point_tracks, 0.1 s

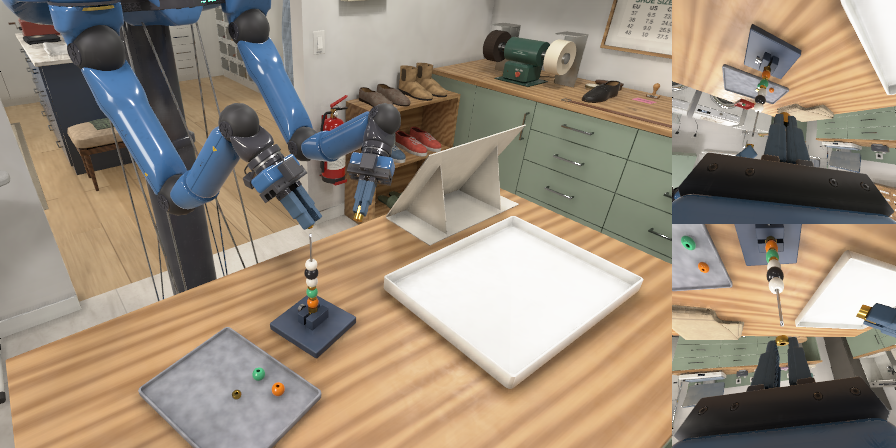R -50 -11 870, 59 80 10, 49 -45 74, 16. L 54 -33 991, -26 93 -24, 94 18 -30, 5. Base. Camera 730, 0 -85 -52
0: (271.3, 167.0, 0.858)
1: (303.8, 221.8, 0.856)
2: (313.8, 213.4, 0.883)
10: (372.8, 158.9, 1.021)
11: (365.0, 208.9, 0.988)
12: (354.2, 206.9, 0.995)
base: (0.000, 0.000, 0.000)

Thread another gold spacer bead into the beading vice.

0: (272.6, 170.4, 0.864)
1: (306.1, 223.8, 0.864)
2: (314.2, 217.0, 0.886)
10: (372.5, 158.8, 1.020)
11: (363.7, 208.7, 0.988)
12: (355.0, 207.1, 0.994)
